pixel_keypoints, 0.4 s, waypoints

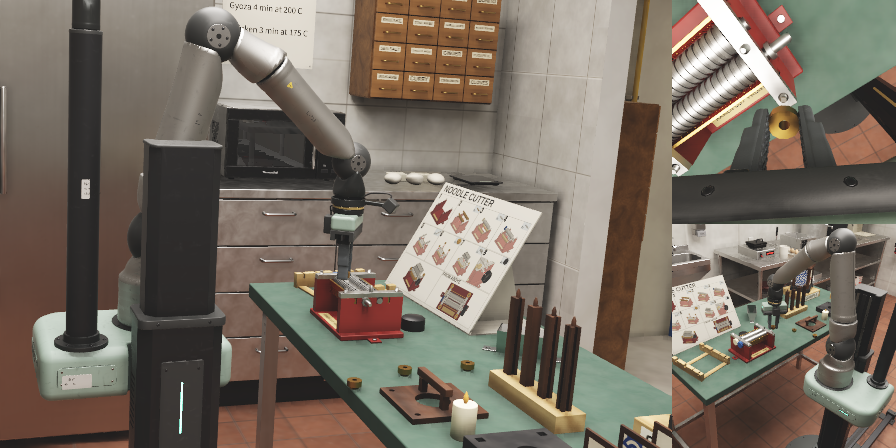R 16 96 1778, -6 98 18, -18 17 -97, 23. Camera 1407, 7 -98 -18

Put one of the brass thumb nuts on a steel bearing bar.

R512484500509570494507573506
